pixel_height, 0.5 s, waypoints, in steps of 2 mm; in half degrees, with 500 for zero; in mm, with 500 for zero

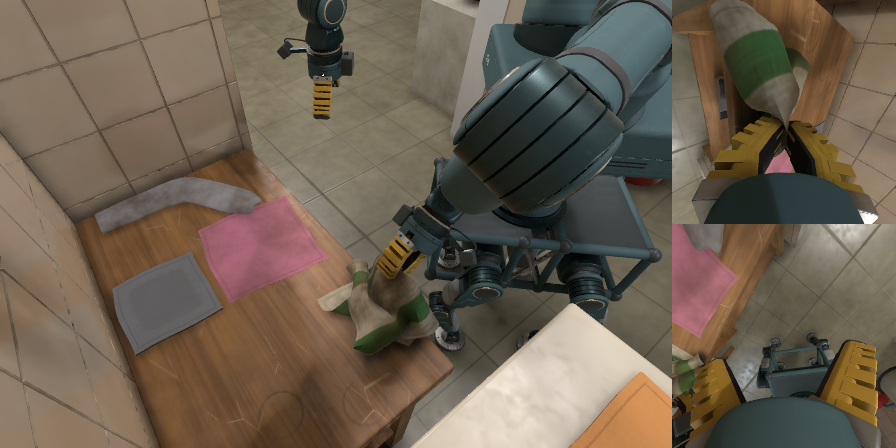R -33 474 758, 0 100 0, 16 0 99, 87. L 80 586 395, -60 68 -42, -56 -73 -39, 1. Camera 1231, -2 76 65, 100 3 0

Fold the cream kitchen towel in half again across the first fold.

R326101378 L373256361499500502501
